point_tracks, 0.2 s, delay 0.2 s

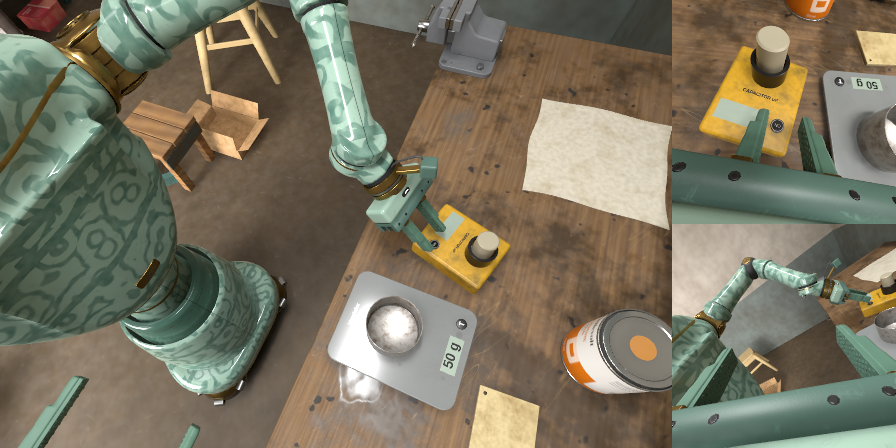R -200 187 364, 36 -82 45, 89 45 10, 110. L 166 19 642, 64 66 39, -57 75 -33, 34. Camera 674, -9 -45 -89
0: (44.2, 563.2, 0.310)
1: (68.4, 386.4, 0.357)
2: (192.8, 439.1, 0.370)
10: (390.1, 186.1, 0.596)
11: (422.9, 246.2, 0.633)
12: (438.0, 222.6, 0.651)

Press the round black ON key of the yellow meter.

0: (44.2, 563.2, 0.310)
1: (68.3, 386.5, 0.357)
2: (192.7, 439.2, 0.370)
10: (390.0, 186.1, 0.596)
11: (422.9, 246.1, 0.633)
12: (437.9, 222.6, 0.651)
